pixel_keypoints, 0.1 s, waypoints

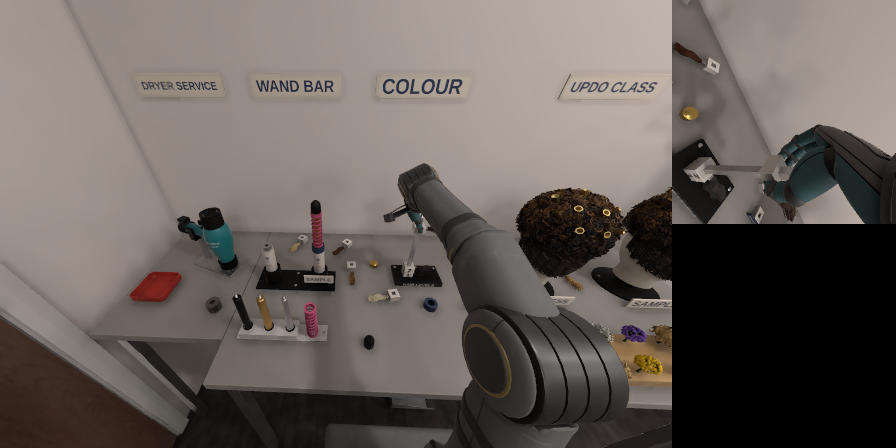R 231 5 628, 41 75 51, 4 -58 82, 25, tips 13 21 104, 18 59 105, 4 59 105. Base. Camera 577, 0 -82 -58

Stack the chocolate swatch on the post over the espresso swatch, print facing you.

R566480564578533568575522548t501511497i500492498m500496499 B500501500
